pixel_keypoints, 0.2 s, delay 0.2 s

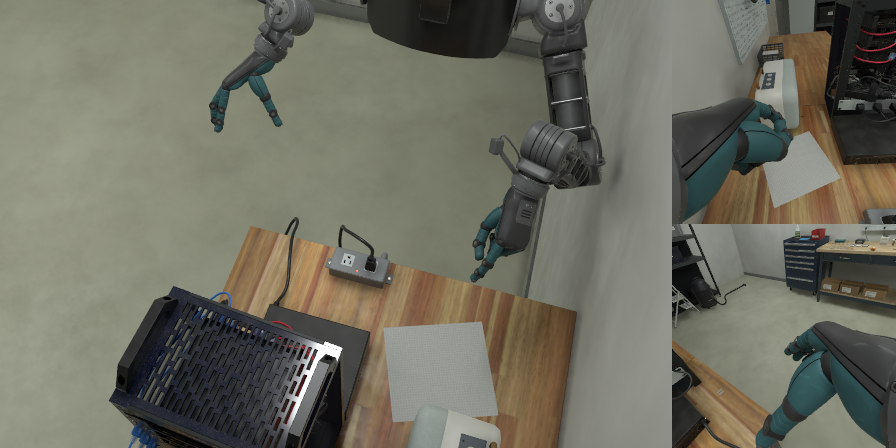R -172 -197 1372, 9 92 39, -99 7 7, 96, tips 15 -12 123, 21 106 124, 4 106 125, -13 107 122. L 258 44 1275, -43 45 78, 1 -86 50, 0, tips 33 -79 95, 29 -109 122, 5 -40 64, -10 -37 59. Camera 1395, -2 -51 -86

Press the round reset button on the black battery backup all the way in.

R386225521420318518363317523 L635492499598525502597540502t500501501i500499499m500501501r500500500
